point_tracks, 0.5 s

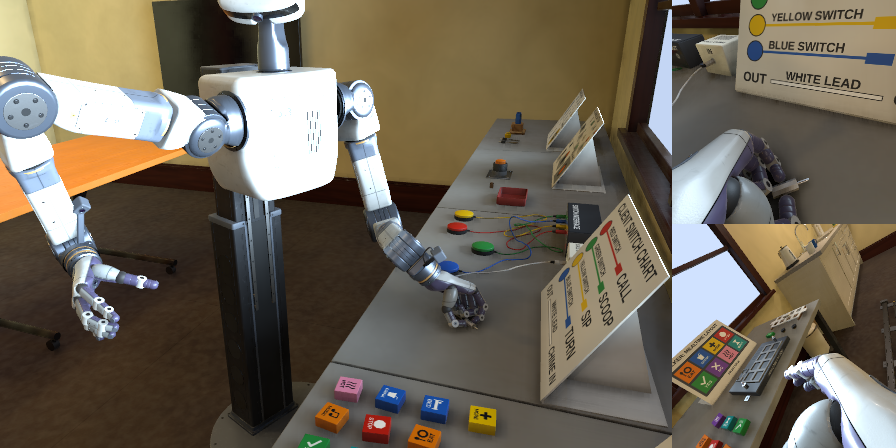R -344 131 900, 94 34 -9, -23 39 -89, 96, tips 15 -12 123, 21 106 124, 4 106 125, -13 107 122, -28 104 102. L 292 226 1162, 22 97 -11, -91 17 -38, 6, tips 18 -31 106, 18 -62 108, 7 -43 74, -10 -40 66, -21 -39 59. Base. Camera 620, -3 -94 -35
0: (68.6, 275.3, 0.911)
1: (150.1, 283.4, 0.951)
2: (110.7, 318.9, 0.848)
3: (0.015, -0.012, 0.123)
4: (0.021, 0.106, 0.124)
5: (0.004, 0.106, 0.125)
6: (-0.013, 0.107, 0.122)
7: (-0.028, 0.104, 0.102)
10: (454.8, 272.7, 1.176)
11: (463.5, 327.9, 1.157)
12: (473.4, 325.0, 1.167)
13: (0.018, -0.031, 0.106)
14: (0.018, -0.062, 0.108)
15: (0.007, -0.043, 0.074)
16: (-0.010, -0.040, 0.066)
17: (-0.021, -0.039, 0.059)
base: (0.000, 0.000, 0.000)

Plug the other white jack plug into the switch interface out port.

0: (68.7, 275.4, 0.911)
1: (150.2, 283.5, 0.951)
2: (110.8, 319.0, 0.848)
10: (454.9, 273.0, 1.176)
11: (464.7, 327.8, 1.159)
12: (472.3, 325.6, 1.167)
13: (0.018, -0.033, 0.106)
14: (0.018, -0.056, 0.107)
